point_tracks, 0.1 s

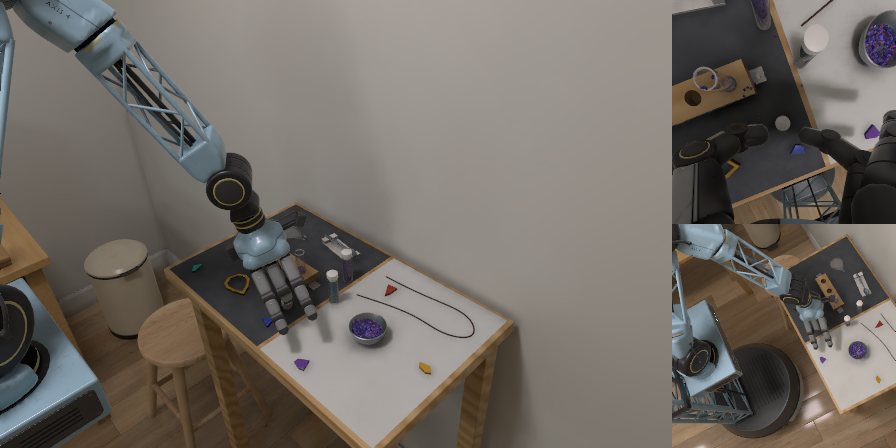R -110 137 1094, 30 78 56, 32 47 -82, 36, tips 0 -31 158, 30 125 157, 0 28 160, -30 125 157. Base. Camera 766, -5 -83 -55
0: (261.6, 245.1, 1.027)
1: (279.9, 280.4, 1.117)
2: (286.3, 295.5, 1.070)
3: (0.000, -0.031, 0.158)
4: (0.030, 0.125, 0.157)
5: (0.000, 0.028, 0.160)
6: (-0.030, 0.125, 0.157)
base: (0.000, 0.000, 0.000)

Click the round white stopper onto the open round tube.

0: (262.4, 248.3, 1.031)
1: (280.5, 283.2, 1.121)
2: (287.0, 298.4, 1.075)
4: (0.030, 0.124, 0.157)
